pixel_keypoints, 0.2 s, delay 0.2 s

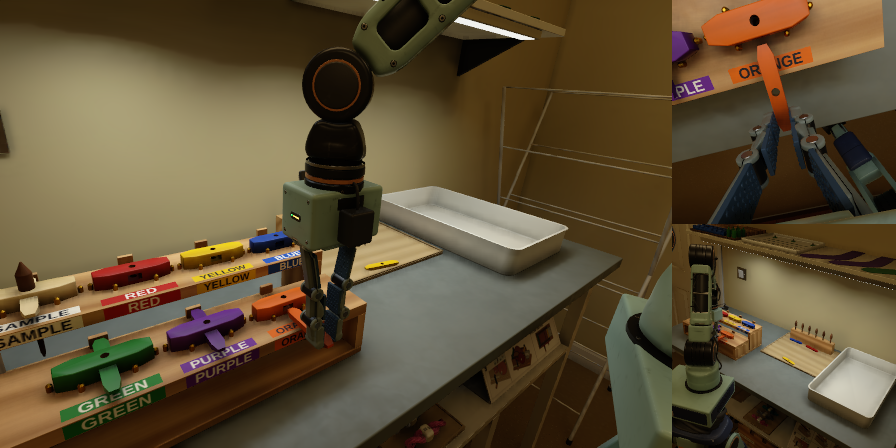R -14 127 461, -7 94 34, 78 -17 60, 15. Base. Camera 409, 7 -93 -36

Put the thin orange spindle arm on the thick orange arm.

R484511538472644545485636525
